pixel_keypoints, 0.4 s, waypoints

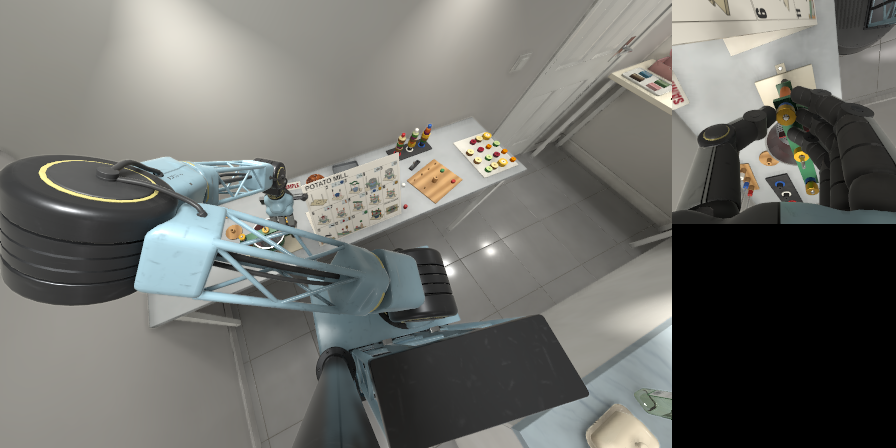R -200 -23 911, 0 45 89, 6 89 -45, 23, tips 0 -21 176, 30 16 177, 0 25 179, -30 16 177. Base. Camera 983, 0 -45 -89

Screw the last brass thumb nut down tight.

R444466500450485497450495503t500500500i500500500r500500500 B500500500
